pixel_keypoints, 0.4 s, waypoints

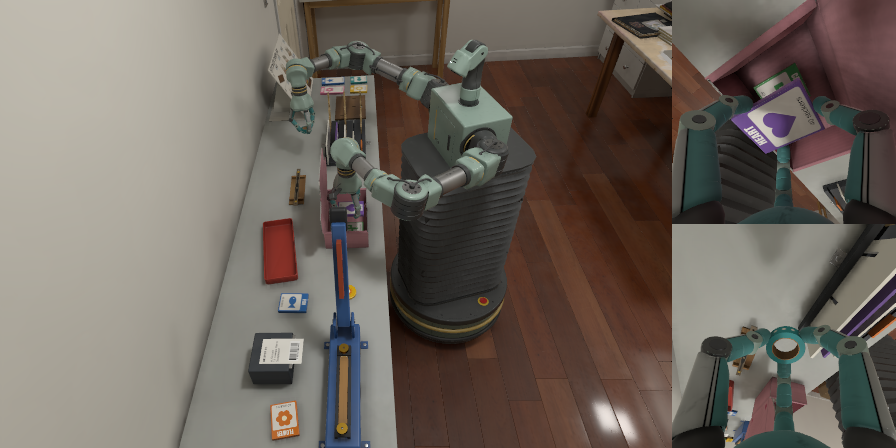R -125 -397 1882, 11 79 60, 99 -2 -15, 39, tips 0 -25 146, 25 14 146, -24 14 146. L 45 -59 1580, 7 72 69, -100 2 7, 77, tips 0 45 147, 41 -24 146, -40 -24 146. Base. Camera 1175, -7 -72 -69

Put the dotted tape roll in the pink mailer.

R465315500464357499474355501t500509497i487493496m512493496 L510452527500491525523490527t500496500i484504497m516504497 B500500500
